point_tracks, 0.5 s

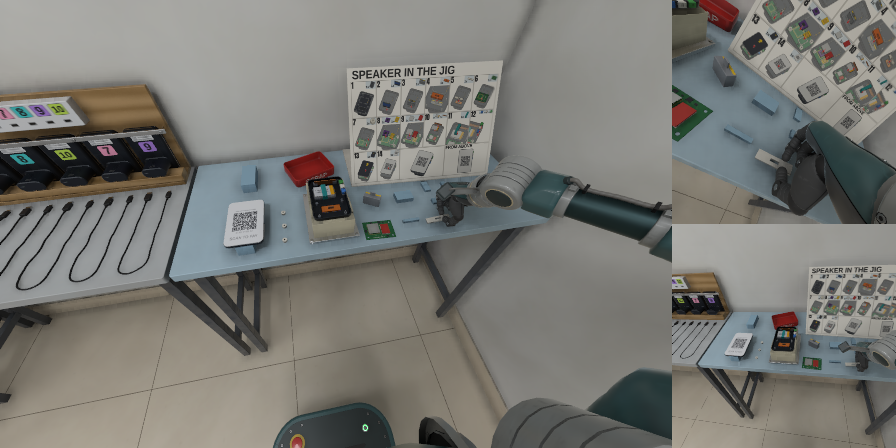R 276 -16 645, 0 67 74, -10 -74 67, 3, tips 18 33 107, 18 57 109, 7 45 63, -10 43 56, -22 42 51. Base. Camera 497, 0 -64 -77
0: (459.0, 179.7, 0.556)
1: (443.7, 220.1, 0.638)
2: (440.3, 213.6, 0.653)
3: (0.018, 0.033, 0.107)
4: (0.018, 0.057, 0.109)
5: (0.007, 0.045, 0.063)
6: (-0.010, 0.043, 0.056)
7: (-0.022, 0.042, 0.051)
base: (0.000, 0.000, 0.000)

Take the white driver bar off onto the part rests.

0: (456.9, 184.9, 0.566)
1: (441.8, 223.5, 0.649)
2: (438.9, 217.9, 0.662)
3: (0.018, 0.033, 0.108)
4: (0.018, 0.056, 0.109)
6: (-0.011, 0.043, 0.056)
